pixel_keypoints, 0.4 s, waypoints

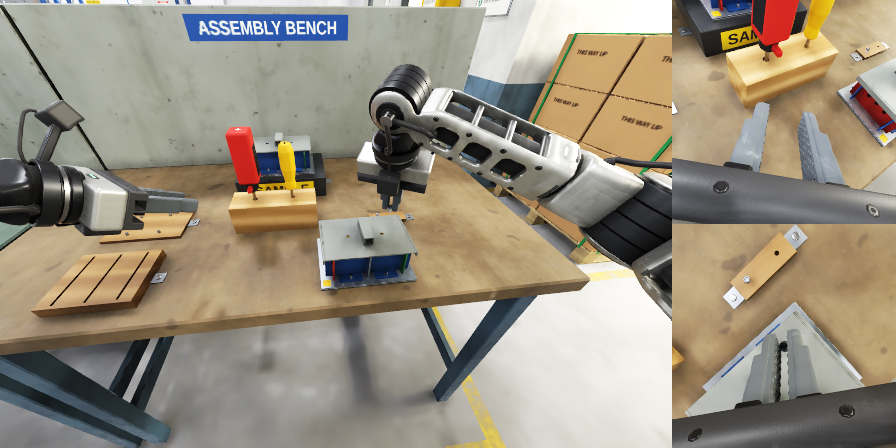R 107 -41 473, 14 53 84, 92 25 -30, 8. L -242 -35 384, 46 -2 89, 84 34 -42, 27. Base. Camera 373, 0 -78 -63

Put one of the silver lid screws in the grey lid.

R549420421541489435552493439 L239456499 B500500500
